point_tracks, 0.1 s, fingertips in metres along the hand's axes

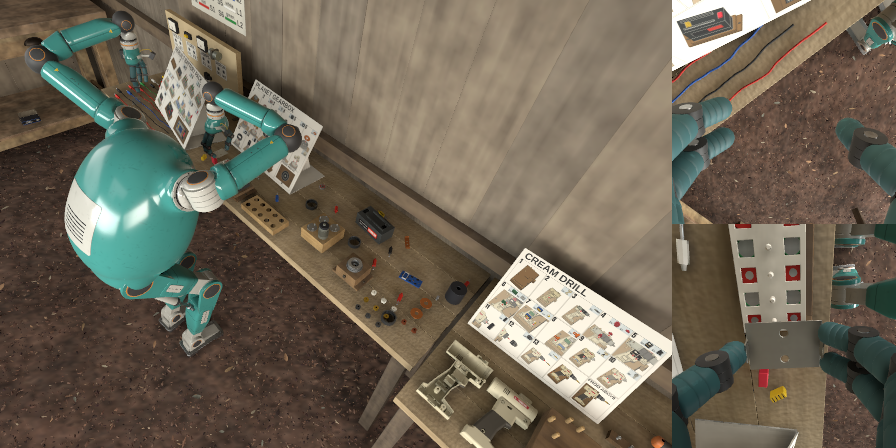R -444 -282 1473, -13 69 71, -68 46 -57, 48, tips 0 -34 145, 12 31 147, -12 33 146. L -790 -567 1563, -11 68 72, 11 73 -67, 70, tips 0 45 145, 12 -43 147, -12 -43 147. Base. Camera 1075, 11 -68 -73
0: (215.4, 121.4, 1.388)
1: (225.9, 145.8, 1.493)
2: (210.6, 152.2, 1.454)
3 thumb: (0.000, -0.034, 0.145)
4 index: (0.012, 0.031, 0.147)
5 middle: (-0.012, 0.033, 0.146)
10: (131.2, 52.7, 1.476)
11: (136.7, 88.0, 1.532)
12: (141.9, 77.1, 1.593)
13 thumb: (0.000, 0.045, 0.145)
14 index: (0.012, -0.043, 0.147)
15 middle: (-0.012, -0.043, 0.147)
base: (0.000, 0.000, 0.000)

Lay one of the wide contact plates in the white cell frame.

0: (215.6, 121.5, 1.387)
1: (224.4, 146.6, 1.488)
2: (212.4, 151.7, 1.457)
3 thumb: (0.000, -0.029, 0.145)
4 index: (0.012, 0.029, 0.146)
5 middle: (-0.012, 0.028, 0.146)
10: (131.3, 52.7, 1.474)
11: (136.7, 88.1, 1.531)
12: (142.0, 77.1, 1.592)
13 thumb: (0.000, 0.045, 0.146)
base: (0.000, -0.001, 0.000)
